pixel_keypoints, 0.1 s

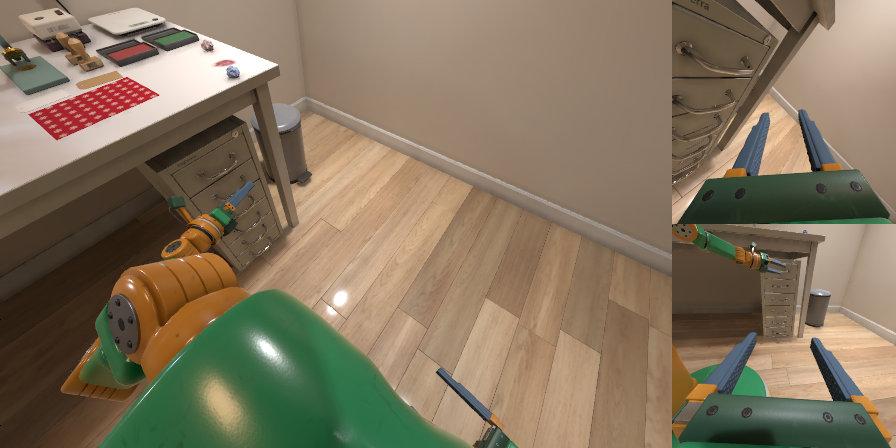R 176 320 442, -66 -53 54, 75 -52 41, 80. L -244 -91 624, 27 -67 69, 74 -31 -60, 42. Camera 1028, 0 -57 -82

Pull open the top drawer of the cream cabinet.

R656851500 L380477505409426511399444510
